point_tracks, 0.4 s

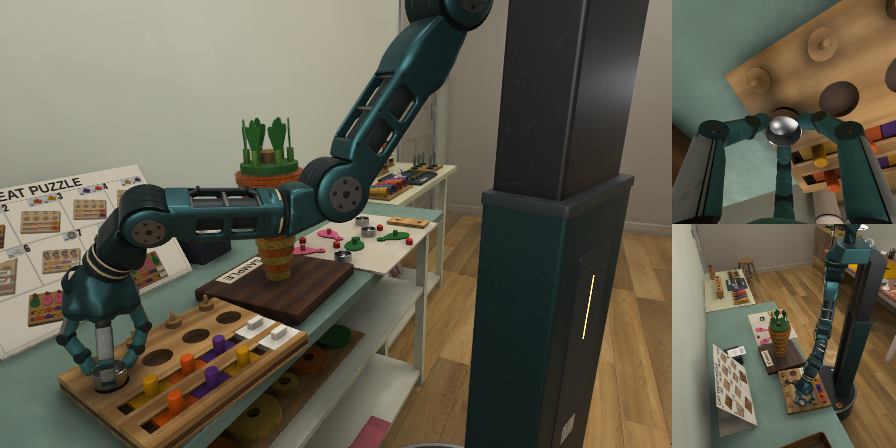R -327 207 601, -6 96 27, 100 7 -3, 37, tips 0 -28 152, 23 13 152, -23 13 152. Base. Camera 1185, -3 -95 -30
0: (100.9, 290.0, 0.568)
1: (89.1, 364.7, 0.602)
2: (128.1, 368.0, 0.600)
3: (0.000, -0.028, 0.152)
4: (0.023, 0.013, 0.152)
5: (-0.023, 0.013, 0.152)
base: (0.000, 0.000, 0.000)

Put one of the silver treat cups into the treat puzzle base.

0: (96.0, 296.9, 0.569)
1: (96.3, 371.1, 0.605)
2: (125.0, 371.9, 0.603)
3: (0.000, -0.016, 0.147)
4: (0.007, 0.004, 0.145)
5: (-0.007, 0.004, 0.144)
